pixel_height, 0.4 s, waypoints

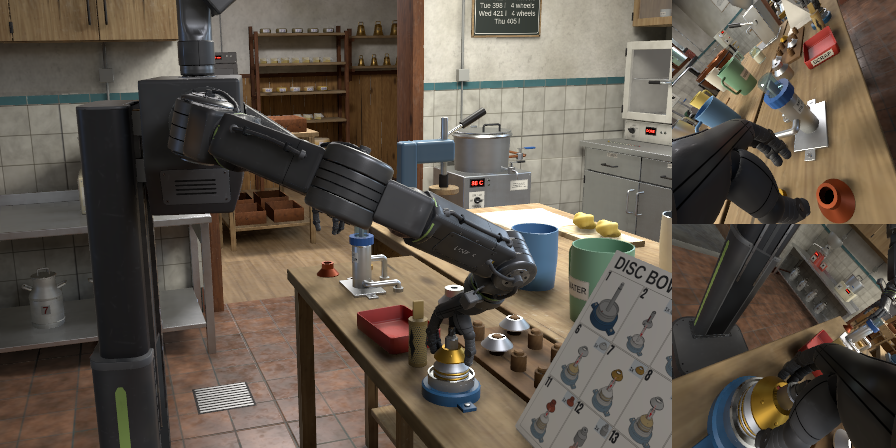R 179 473 1097, 0 100 1, -62 -1 78, 54, tips 12 5 104, 20 72 105, 5 72 106, -8 34 53, -18 33 48. L -31 424 1778, 0 100 0, -78 0 62, 44, tips 13 -11 105, 20 -68 106, 5 -68 105, -9 -34 56, -18 -33 50. Base. Camera 546, 0 23 97, 100 2 0

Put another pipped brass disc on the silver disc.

R451357062500500500496t500502500i500499500m500498500r500500499l500500500 L326227122500499500501t500500500i500499500m500500500r500501500l501500500 B500501500
